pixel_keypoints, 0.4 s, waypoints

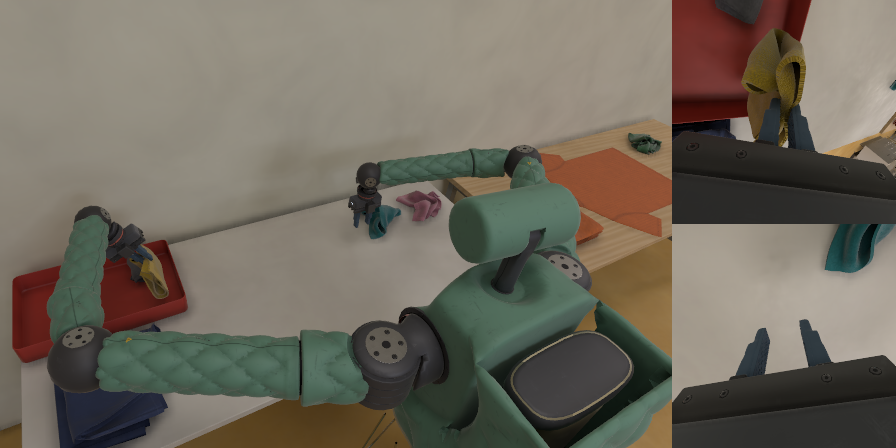R 95 -7 1631, -9 76 65, 87 -26 42, 39. L -580 106 1348, 35 54 77, 80 -60 5, 11. Base. Camera 1990, 9 -76 -65

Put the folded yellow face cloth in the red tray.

R529457500 L287541528319564525312571526 B500500500
